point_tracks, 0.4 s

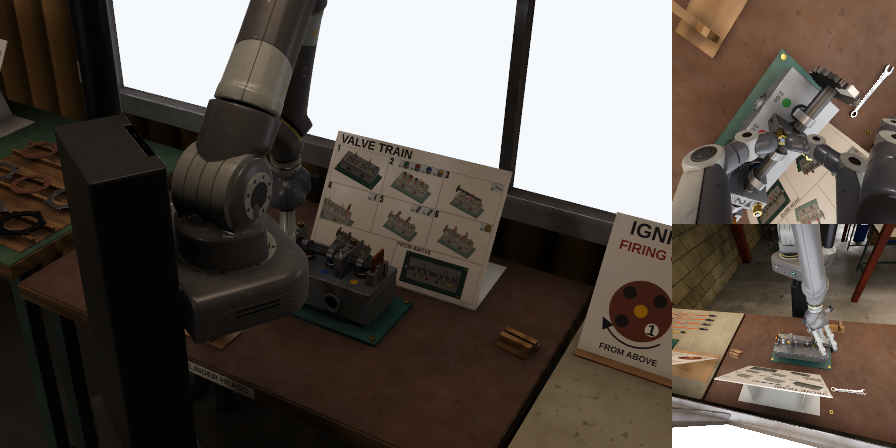R -101 21 1784, -2 76 65, -7 -65 75, 7, tips 0 -19 158, 30 123 159, 0 11 160, -30 123 159. Base. Camera 1078, 0 -86 -51
0: (285.3, 187.7, 1.705)
1: (286.8, 237.2, 1.774)
2: (286.4, 228.7, 1.794)
3: (0.000, -0.019, 0.158)
4: (0.030, 0.123, 0.159)
5: (0.000, 0.011, 0.160)
6: (-0.030, 0.123, 0.159)
base: (0.000, 0.000, 0.000)

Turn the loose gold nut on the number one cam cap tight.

0: (282.6, 187.8, 1.706)
1: (285.8, 236.5, 1.776)
2: (288.3, 230.3, 1.791)
3: (0.000, -0.013, 0.156)
4: (0.030, 0.116, 0.164)
5: (0.000, 0.008, 0.158)
6: (-0.030, 0.116, 0.165)
